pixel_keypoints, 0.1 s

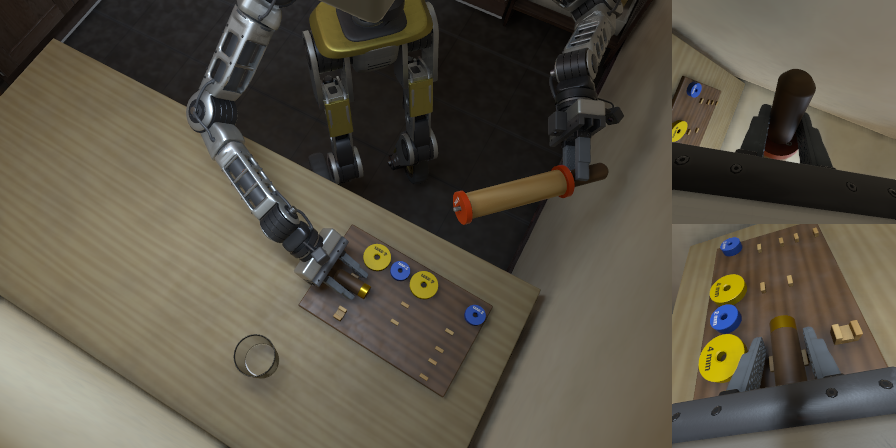R 39 124 1134, 71 61 36, -54 80 -27, 43. L 420 -83 953, -9 97 -21, 7 -21 -98, 30. Base. Camera 1139, -4 -35 -94

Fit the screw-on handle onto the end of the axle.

R477539505526571504510608504 L737332500741425514735430484 B500500500
